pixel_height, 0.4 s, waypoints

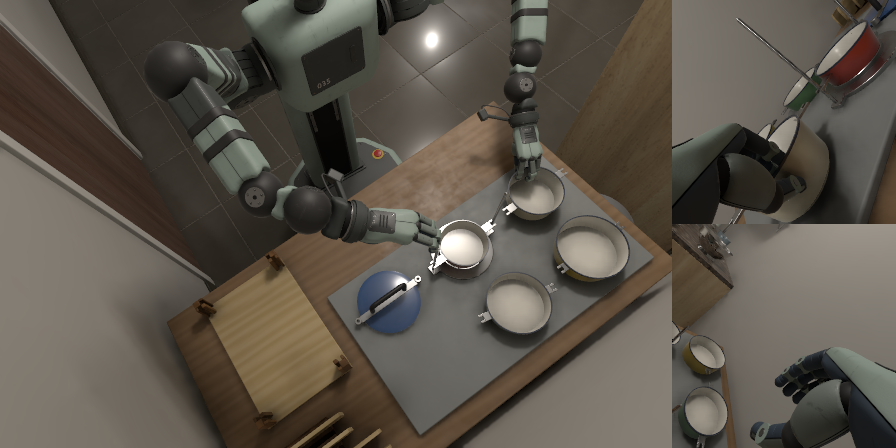R 38 686 267, 40 91 -4, 91 -40 -10, 40, tips 13 13 104, 17 66 105, 3 66 105, -10 66 103. L 313 972 530, 4 93 -37, -9 38 92, 2, tips 15 -34 104, 19 -44 105, -1 -52 107, -11 -40 103. Base. Camera 1031, -13 91 40, 99 14 0

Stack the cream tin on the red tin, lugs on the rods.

R415236346500500500501t500501500i500500500m500500500r500500500 L533139213497500499498t499475487i498518491m500500500r501505497
